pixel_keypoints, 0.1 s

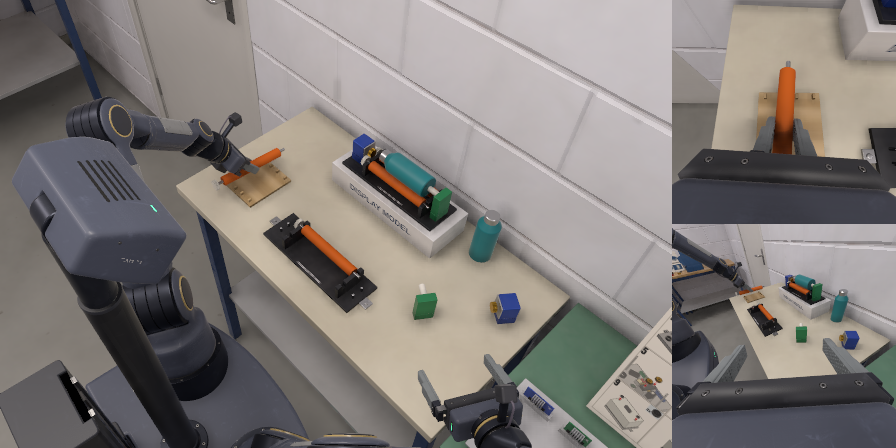R 204 249 997, -25 -47 85, 97 -18 18, 110. L -226 -154 1555, 46 20 86, 62 62 -48, 25. Base. Camera 1176, 1 -63 -78

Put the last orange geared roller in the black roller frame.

R643754547589696552638680543 L390395478424426476419412474 B500500500
